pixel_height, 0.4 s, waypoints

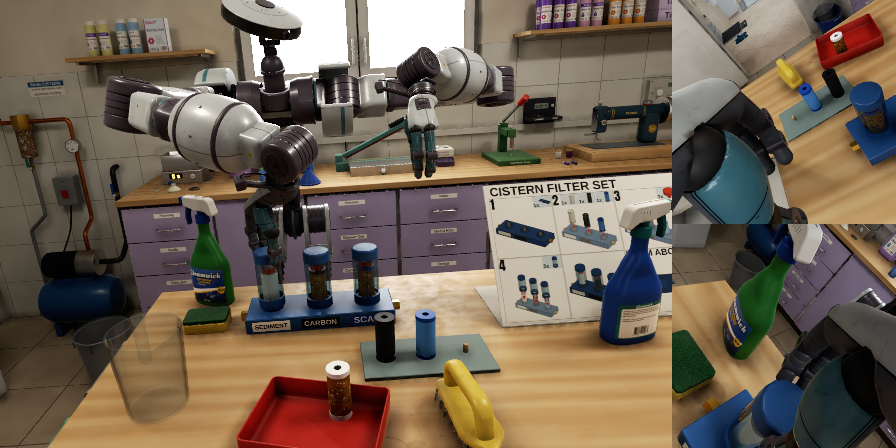R -172 356 941, -1 100 0, -51 -1 86, 53, tips 21 21 153, 30 95 155, 6 93 155. L 183 228 1110, -1 100 0, -3 0 100, 46, tips 21 -25 153, 30 -91 155, 6 -91 154. Base. Camera 522, -2 31 95, 100 7 0

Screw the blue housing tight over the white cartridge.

R266252166499580499481t502525495i500482497m500493497 L418166294500500500501t500501500i500500500m500500500 B500500500
